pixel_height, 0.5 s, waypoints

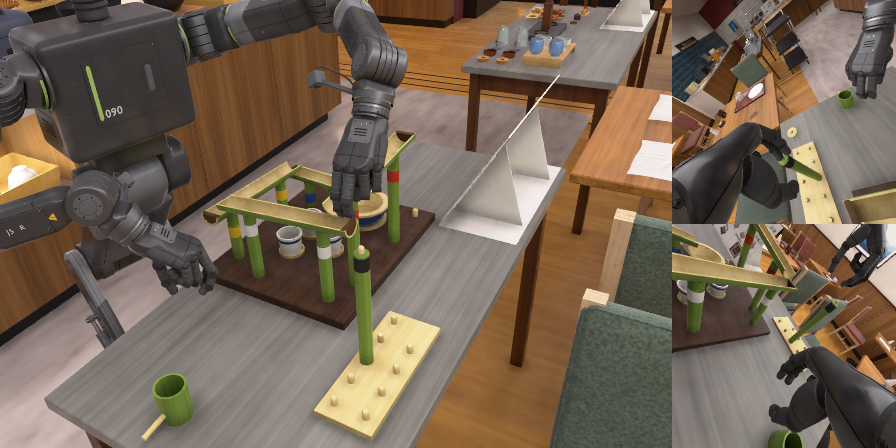R -295 621 793, 0 100 0, 100 0 5, 37, tips 15 21 125, 24 72 126, 6 73 125, -10 41 66, -22 39 59. L -6 486 818, -3 100 1, 33 0 94, 37, tips 15 -21 124, 24 -73 125, 6 -73 125, -10 -40 67, -21 -39 60. Base. Camera 801, -3 54 84, 100 6 0

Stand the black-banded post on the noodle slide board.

R187285180t500500500i500500500m500500500r500500500l500500500 L360240278500452496499t500500500i500500499m500500500r500501500l500500500 B500500500
